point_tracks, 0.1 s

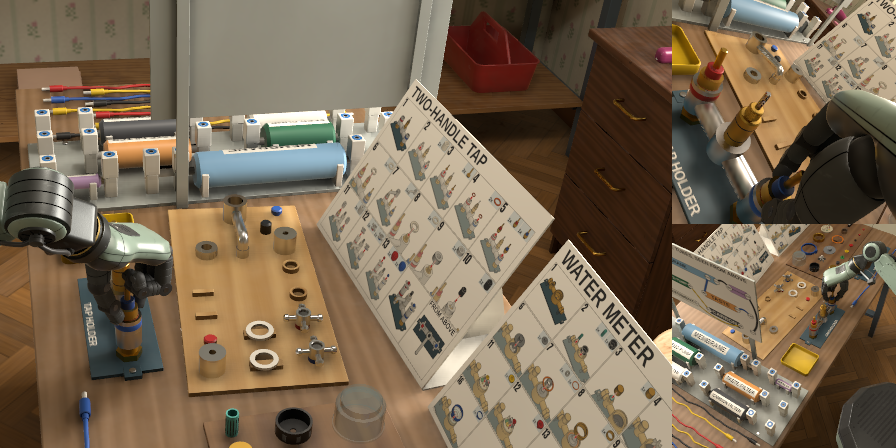R -277 107 1312, -6 81 58, 66 -41 63, 10, tips 18 34 149, 23 74 150, 8 54 84, -13 50 74. Base. Camera 929, 9 -83 -55
0: (122.0, 230.9, 1.242)
1: (119.2, 308.2, 1.302)
2: (136.9, 297.9, 1.321)
3: (0.018, 0.034, 0.149)
4: (0.023, 0.074, 0.150)
5: (0.008, 0.054, 0.084)
6: (-0.013, 0.050, 0.074)
base: (0.000, 0.000, 0.000)

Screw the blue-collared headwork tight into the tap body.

0: (122.0, 230.7, 1.242)
1: (119.0, 308.1, 1.302)
2: (137.1, 297.5, 1.322)
3: (0.021, 0.032, 0.149)
4: (0.021, 0.077, 0.150)
6: (-0.013, 0.050, 0.075)
